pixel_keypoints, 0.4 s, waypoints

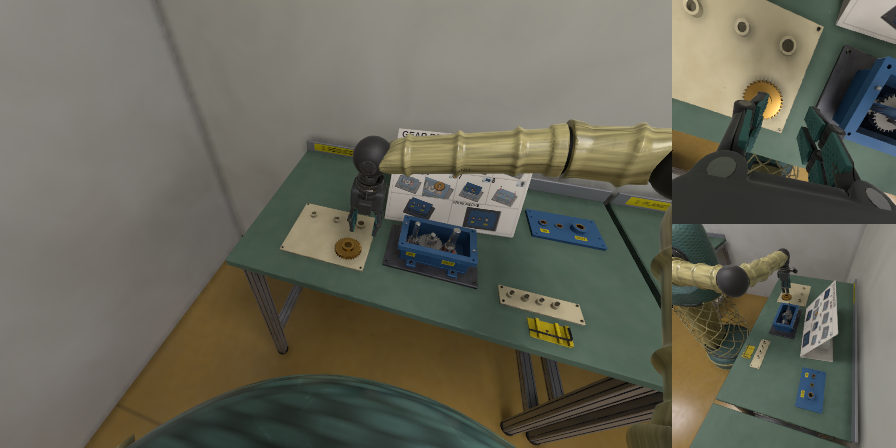R 80 -1 766, 1 62 78, 97 19 -16, 50. Base. Camera 668, 0 -70 -72

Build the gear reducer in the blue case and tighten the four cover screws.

R513469564500511548524518544 B500500500
